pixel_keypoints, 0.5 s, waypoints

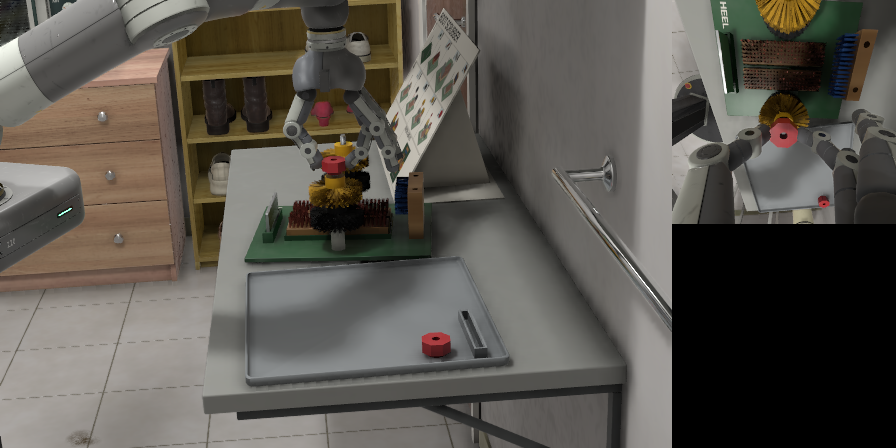R -3 -108 1783, 6 94 35, 99 -2 -11, 31, tips 0 -29 175, 30 97 176, 0 26 177, -30 95 176. Camera 690, -5 -94 -35

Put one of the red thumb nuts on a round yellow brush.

R492290499490395506502403493t500514496i500500500m500477492r500500500
